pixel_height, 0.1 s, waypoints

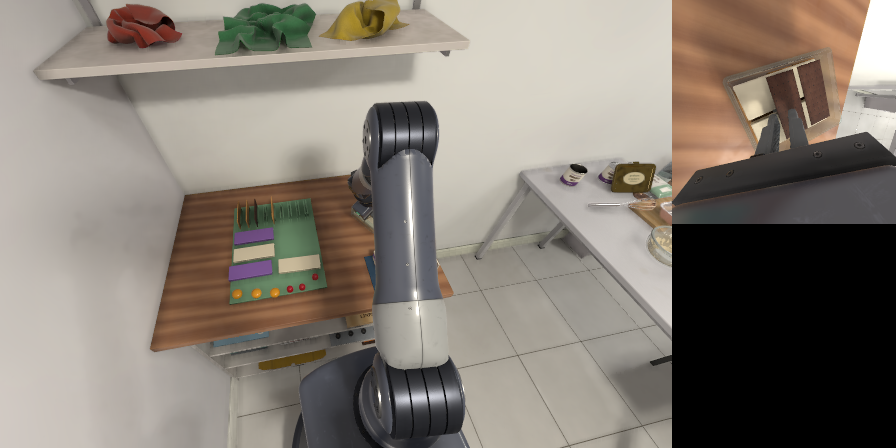R 132 700 641, 26 90 35, 69 -43 58, 15. Base. Head -16 50. Camera 741, 0 77 64, 100 0 0

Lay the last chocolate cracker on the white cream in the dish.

R370205069501500501500 B500501500 E504500
